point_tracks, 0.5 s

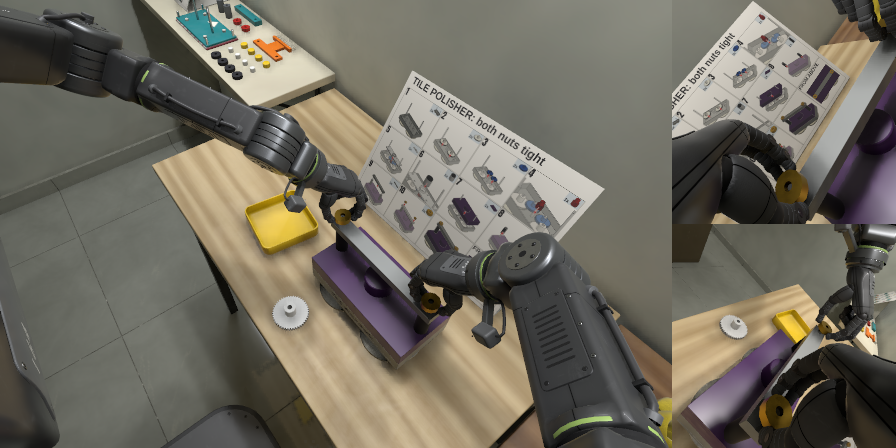R 143 116 610, 0 62 79, -72 -55 43, 27, tips 13 19 104, 20 58 106, 5 59 106, -8 34 55, -18 33 50. L 11 -15 713, 0 62 79, -96 23 -18, 27, tips 13 -20 105, 20 -59 105, 5 -59 105, -8 -34 55, -18 -33 50. Base. Camera 724, 0 -62 -79
0: (447.9, 256.0, 0.515)
1: (443.3, 310.4, 0.600)
2: (417.9, 290.8, 0.620)
3: (0.013, 0.019, 0.104)
4: (0.020, 0.058, 0.106)
5: (0.005, 0.059, 0.106)
6: (-0.008, 0.034, 0.055)
7: (-0.018, 0.033, 0.050)
10: (342.3, 164.3, 0.619)
11: (328.5, 217.3, 0.709)
12: (353.9, 211.3, 0.717)
13: (0.013, -0.020, 0.105)
14: (0.020, -0.059, 0.105)
15: (0.005, -0.059, 0.105)
16: (-0.008, -0.034, 0.055)
17: (-0.018, -0.033, 0.050)
base: (0.000, 0.000, 0.000)

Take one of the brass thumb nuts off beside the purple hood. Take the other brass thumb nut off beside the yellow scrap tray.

0: (447.9, 256.5, 0.516)
1: (439.2, 303.4, 0.607)
2: (421.5, 298.1, 0.613)
3: (0.015, 0.051, 0.092)
4: (0.018, 0.041, 0.100)
5: (0.005, 0.041, 0.099)
6: (-0.008, 0.034, 0.052)
7: (-0.017, 0.033, 0.048)
10: (342.4, 164.7, 0.619)
11: (336.2, 218.7, 0.708)
12: (345.8, 210.2, 0.720)
13: (0.017, -0.058, 0.087)
14: (0.018, -0.037, 0.098)
15: (0.004, -0.038, 0.096)
16: (-0.008, -0.034, 0.052)
17: (-0.017, -0.033, 0.046)
